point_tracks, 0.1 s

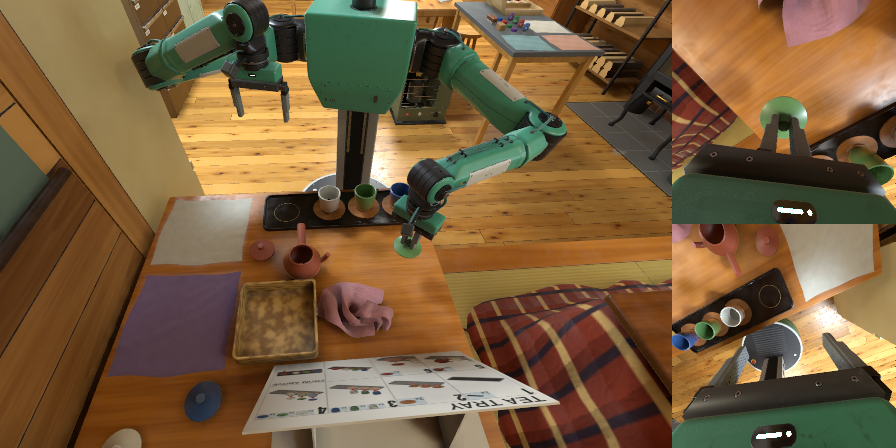R -185 -281 774, -2 65 76, -98 -15 10, 110. L 188 46 783, -2 65 76, -76 -50 40, 16. Base. Camera 725, 2 -65 -76
0: (253.7, 63.5, 0.682)
1: (287.0, 115.7, 0.768)
2: (238.0, 109.9, 0.780)
10: (418.9, 209.1, 0.692)
11: (402.0, 237.0, 0.791)
12: (414.1, 244.4, 0.776)
base: (0.000, 0.000, 0.000)

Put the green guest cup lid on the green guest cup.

0: (253.8, 63.5, 0.682)
1: (287.0, 115.7, 0.768)
2: (238.0, 109.9, 0.780)
10: (411.8, 196.5, 0.699)
11: (396.9, 226.1, 0.797)
12: (406.8, 232.2, 0.785)
